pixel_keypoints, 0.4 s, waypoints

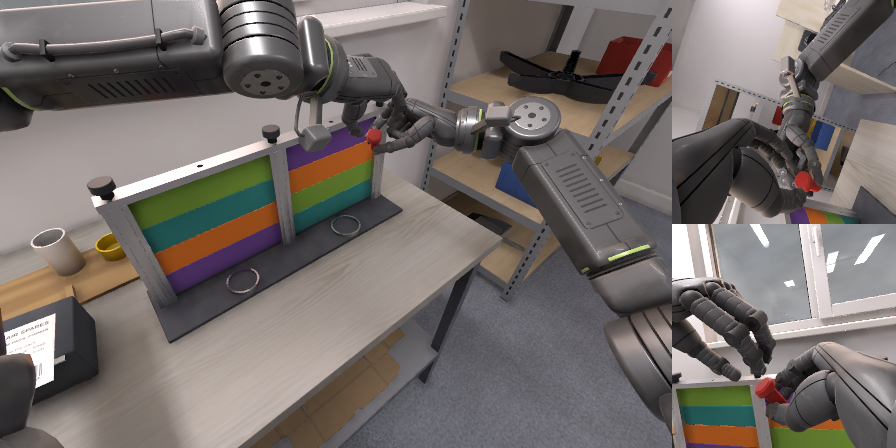R 61 -124 491, -86 48 17, -41 -85 34, 9, tips 13 27 105, 21 48 106, 6 49 106, -9 35 47, -18 35 43. L 51 -136 441, 13 28 95, -90 44 0, 31, tips 13 -17 104, 20 -61 105, 5 -61 105, -8 -34 55, -18 -32 50. Base. Head 20 41. Camera 499, 0 -75 -66

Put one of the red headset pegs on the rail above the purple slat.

R612311500543383503536368497t501510497i499495498m500495498r500500500l500500500 L534272574522374554552354555t500500500i500500500m500500500r500500500l500500499 B500500500
